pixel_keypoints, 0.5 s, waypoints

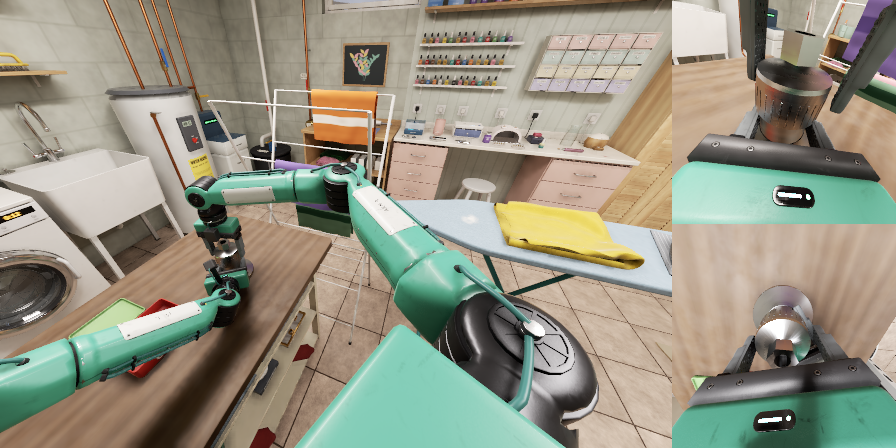R -342 88 706, 0 82 58, 100 4 -6, 83. L -345 131 742, -30 -37 88, 95 -18 25, 61. Base. Camera 583, 0 -81 -58

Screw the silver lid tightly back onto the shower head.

R380493500380539500403541499 L391590501406554499384560503 B500500500
